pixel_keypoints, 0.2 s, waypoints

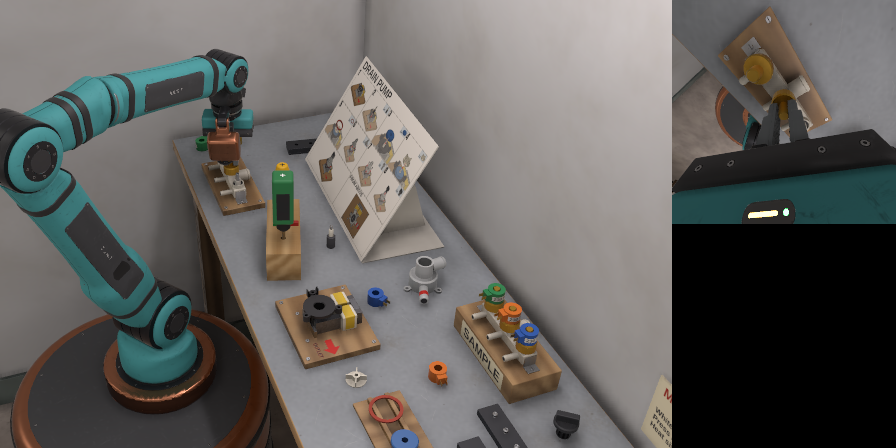R -245 -151 1906, -2 80 60, 100 1 1, 13. Camera 1112, 2 -80 -60

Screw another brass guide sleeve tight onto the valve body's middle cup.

R391335501386400504403405498
